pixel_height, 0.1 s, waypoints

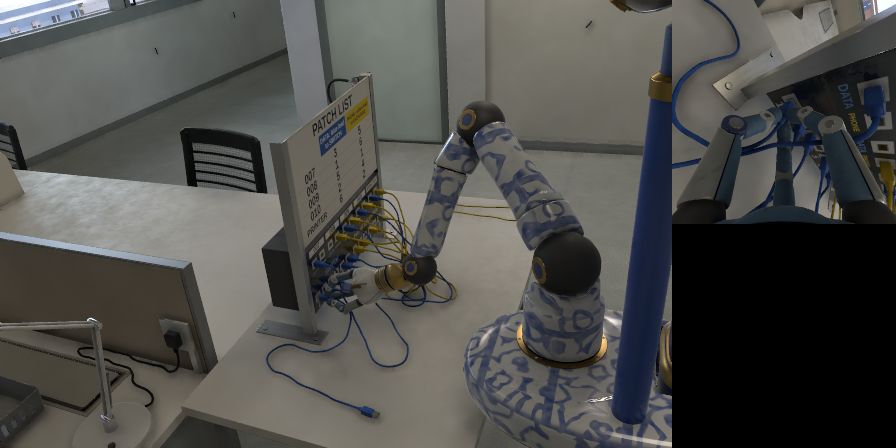R -107 846 1215, -80 47 37, 15 -44 88, 7, tips 0 -12 147, 10 6 147, -11 6 147. Base. Camera 938, -6 47 88, 99 12 0

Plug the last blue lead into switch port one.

R329295092500501500499t500501500i500500500m502499499 B500500500
